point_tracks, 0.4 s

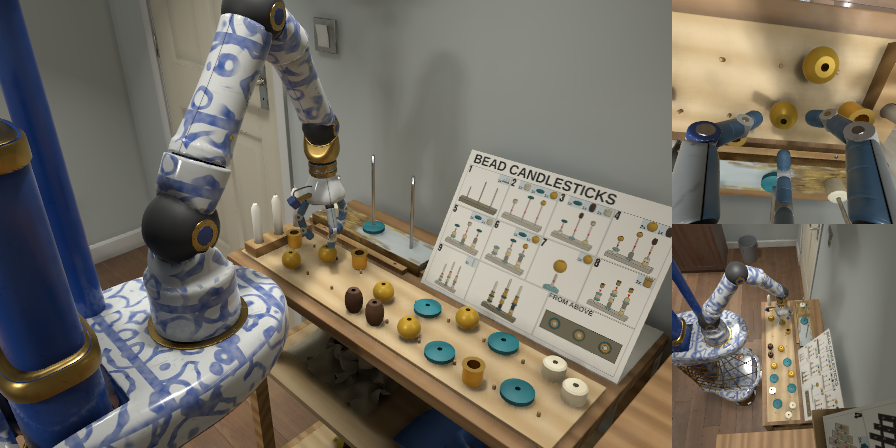R -22 24 1248, 4 88 48, -31 -44 84, 56, tips 0 -36 146, 32 18 147, -31 18 146. Base. Camera 688, -4 -88 -47
0: (322.8, 184.7, 1.191)
1: (330.4, 241.6, 1.216)
2: (320.5, 226.0, 1.280)
3: (0.000, -0.036, 0.146)
4: (0.032, 0.018, 0.147)
5: (-0.031, 0.018, 0.146)
base: (0.000, 0.000, 0.000)

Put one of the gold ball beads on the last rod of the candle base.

0: (323.4, 192.1, 1.199)
1: (330.7, 248.2, 1.225)
2: (321.2, 232.9, 1.287)
3: (0.000, -0.034, 0.146)
4: (0.029, 0.017, 0.147)
5: (-0.029, 0.017, 0.146)
